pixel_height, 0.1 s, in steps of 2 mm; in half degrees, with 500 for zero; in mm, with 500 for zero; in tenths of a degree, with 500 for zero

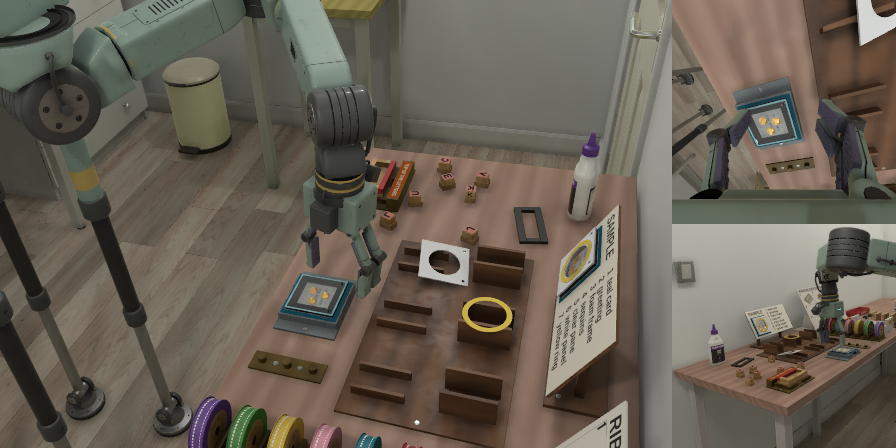R -38 644 735, -6 100 0, 82 5 -57, 83. Base. Camera 1391, -4 61 79, 100 7 0

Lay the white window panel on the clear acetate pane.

R360263375501519504501
